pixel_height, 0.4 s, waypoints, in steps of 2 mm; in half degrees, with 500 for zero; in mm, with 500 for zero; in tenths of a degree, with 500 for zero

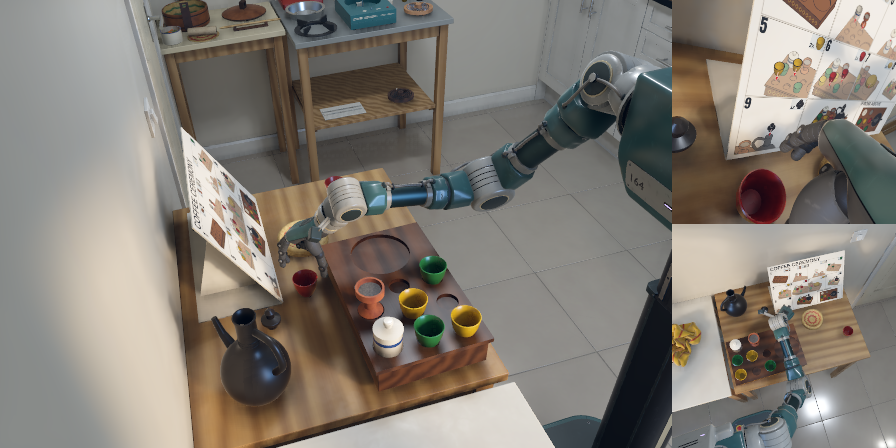R -128 908 985, -3 100 -7, -89 1 46, 86, tips 15 -4 125, 24 97 126, 6 97 126, -10 41 66, -21 39 60. Base. Camera 1836, -4 63 78, 100 6 0

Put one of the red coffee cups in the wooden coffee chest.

R304278445500500500473t500515500i499484500m500485500r500500500l500500500 B500500500
